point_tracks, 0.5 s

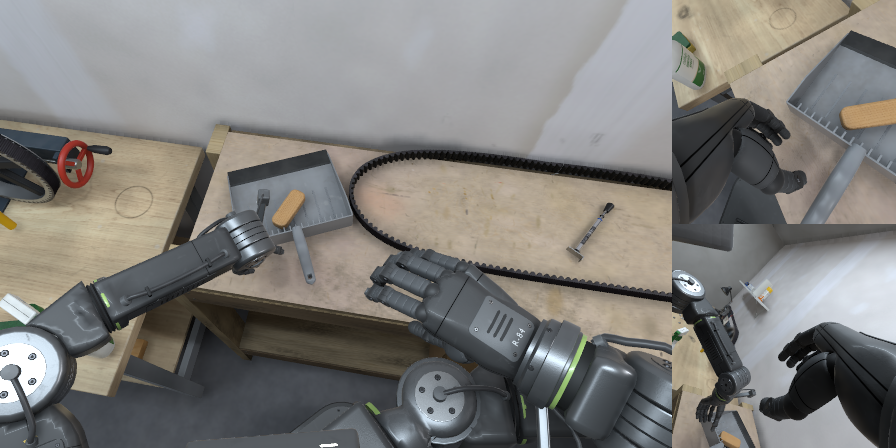R 58 79 396, -48 2 88, -67 -66 -35, 47, tips 13 9 104, 18 69 106, 4 69 105, -11 70 102, -23 71 92. L -130 53 814, 48 19 85, 88 -9 -48, 40, tips 12 -13 104, 18 -65 105, 3 -66 105, -10 -66 102, -23 -68 92. Camera 1755, 0 -46 -89
0: (505.1, 335.1, 0.291)
1: (419.1, 329.2, 0.408)
2: (374.4, 286.6, 0.385)
3: (0.013, 0.009, 0.104)
4: (0.018, 0.069, 0.106)
5: (0.004, 0.069, 0.105)
6: (-0.011, 0.070, 0.102)
7: (-0.023, 0.071, 0.092)
10: (221.5, 241.4, 0.712)
11: (279.4, 250.0, 0.800)
12: (253.9, 251.9, 0.829)
13: (0.012, -0.013, 0.104)
14: (0.018, -0.065, 0.105)
15: (0.003, -0.066, 0.105)
16: (-0.010, -0.066, 0.102)
17: (-0.023, -0.068, 0.092)

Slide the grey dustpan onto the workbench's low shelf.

0: (504.8, 334.6, 0.291)
1: (418.8, 328.9, 0.408)
2: (374.1, 286.4, 0.385)
3: (0.013, 0.010, 0.104)
4: (0.018, 0.069, 0.105)
5: (0.004, 0.068, 0.105)
6: (-0.010, 0.069, 0.102)
7: (-0.023, 0.071, 0.091)
10: (246.4, 247.0, 0.738)
11: (304.6, 243.7, 0.818)
12: (282.5, 254.4, 0.850)
13: (0.013, -0.012, 0.105)
14: (0.018, -0.066, 0.105)
15: (0.003, -0.067, 0.105)
